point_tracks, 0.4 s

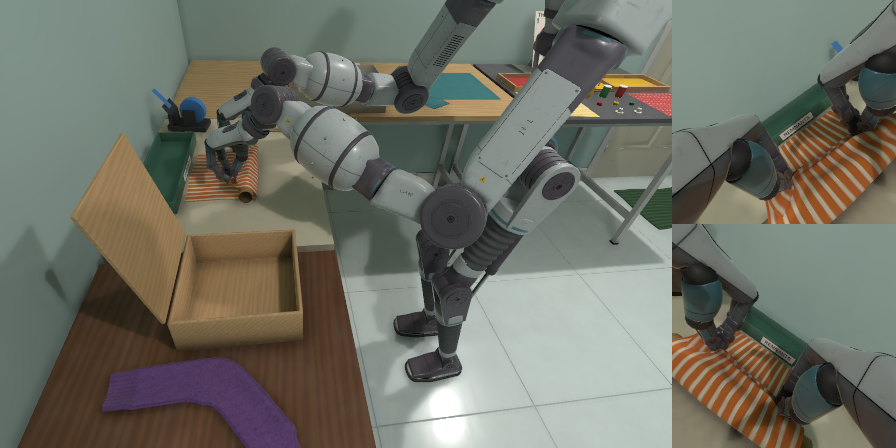R -289 -227 1115, -13 81 57, -95 7 -32, 0, tips 18 50 153, 26 62 154, 6 60 154. L -277 -133 994, -15 71 69, 99 15 6, 0, tips 20 -51 153, 26 -63 155, 6 -60 154. Base. Camera 1384, 6 -77 -64
0: (235.1, 104.3, 1.046)
1: (239.5, 145.0, 1.118)
2: (232.4, 145.1, 1.111)
3: (0.018, 0.050, 0.153)
4: (0.026, 0.062, 0.154)
5: (0.006, 0.060, 0.154)
10: (226.4, 131.5, 0.912)
11: (232.5, 172.4, 0.995)
12: (224.7, 171.3, 0.993)
13: (0.020, -0.051, 0.153)
14: (0.026, -0.063, 0.155)
15: (0.006, -0.060, 0.154)
base: (0.000, 0.000, 0.000)

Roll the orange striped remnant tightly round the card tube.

0: (235.0, 104.6, 1.047)
1: (239.4, 145.2, 1.118)
2: (232.4, 145.3, 1.112)
3: (0.024, 0.077, 0.143)
4: (0.029, 0.043, 0.148)
5: (0.007, 0.052, 0.150)
10: (229.2, 115.9, 0.889)
11: (236.7, 159.7, 0.973)
12: (219.6, 156.5, 0.967)
13: (0.022, -0.037, 0.153)
14: (0.030, -0.078, 0.155)
15: (0.006, -0.080, 0.154)
